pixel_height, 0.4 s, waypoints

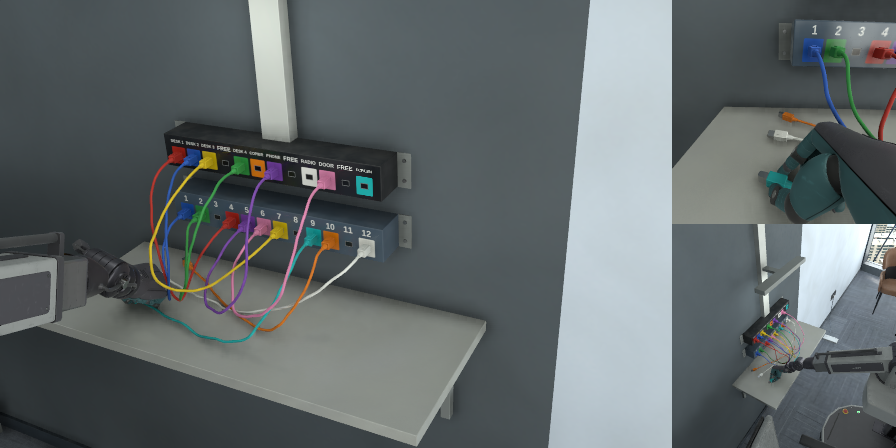R -438 807 1298, -41 81 41, 72 1 70, 0, tips 16 37 121, 16 62 122, 6 33 80, -8 29 72, -16 30 62. Base. Camera 820, -2 46 89, 100 5 0

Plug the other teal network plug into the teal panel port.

R134296013t500510497i502490498m501499494r500498494l501500497 B500500500
